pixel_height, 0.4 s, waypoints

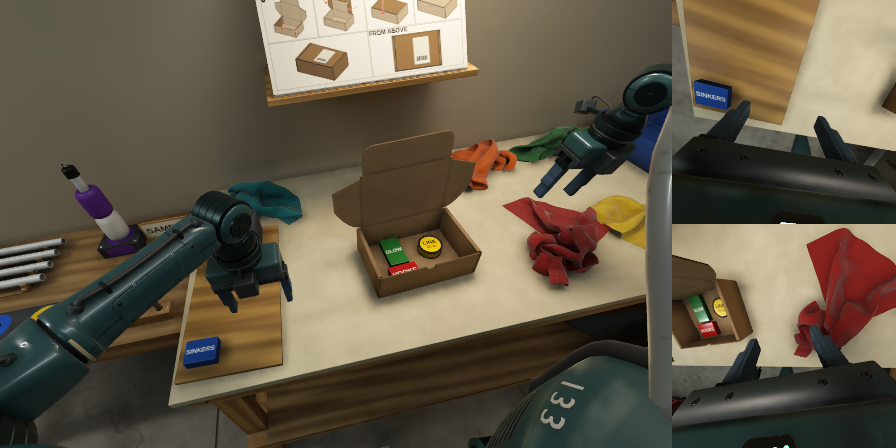R 412 421 496, -24 97 8, 94 21 26, 70. L -170 487 310, 0 100 2, 98 -1 19, 90. Base. Camera 600, -5 70 71, 100 7 0

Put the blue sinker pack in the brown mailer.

R556188179 L200324103499502501500
